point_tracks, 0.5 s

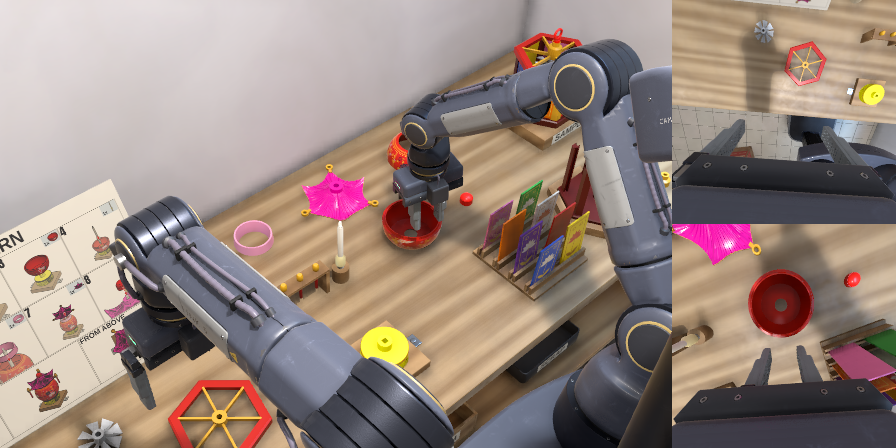R 161 -11 1472, 7 67 74, 91 -34 23, 35. L -170 170 975, 1 69 72, 77 -47 44, 110. Base. Camera 1160, -1 -69 -72
0: (427.2, 167.6, 1.383)
1: (412.2, 221.9, 1.465)
2: (439.9, 211.3, 1.478)
10: (175.2, 303.8, 0.889)
11: (235.8, 338.3, 1.004)
12: (142.4, 398.7, 0.947)
base: (0.000, 0.000, 0.000)

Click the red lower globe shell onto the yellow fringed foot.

0: (438.4, 148.4, 1.455)
1: (424.1, 200.9, 1.538)
2: (450.2, 190.4, 1.551)
10: (175.8, 303.5, 0.889)
11: (236.1, 338.0, 1.004)
12: (142.8, 398.3, 0.947)
